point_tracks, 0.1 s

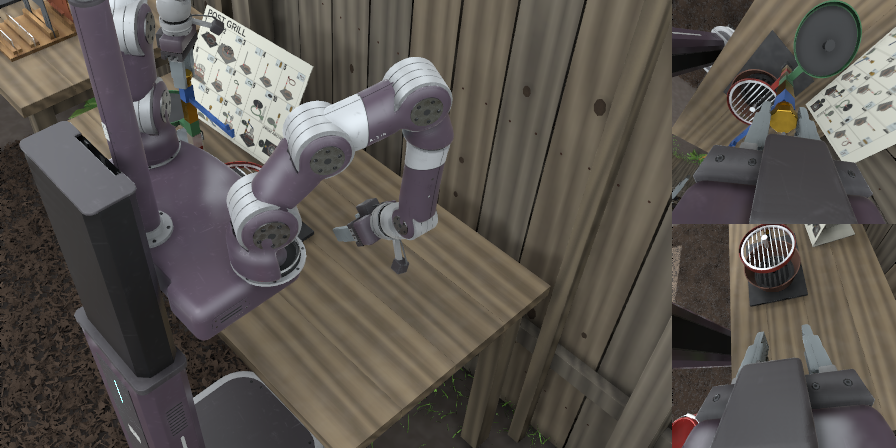R 30 6 1578, -48 8 87, 75 -47 46, 50. L -341 -330 1766, -2 71 71, 22 -69 69, 37. Base. Camera 1427, 0 -69 -73
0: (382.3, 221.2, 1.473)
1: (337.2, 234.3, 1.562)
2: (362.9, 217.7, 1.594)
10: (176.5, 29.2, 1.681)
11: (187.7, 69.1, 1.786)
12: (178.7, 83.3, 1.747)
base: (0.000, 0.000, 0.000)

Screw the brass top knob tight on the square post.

0: (382.2, 221.2, 1.473)
1: (337.1, 234.2, 1.562)
2: (362.9, 217.7, 1.594)
10: (176.1, 29.6, 1.679)
11: (186.3, 74.1, 1.771)
12: (179.9, 78.1, 1.760)
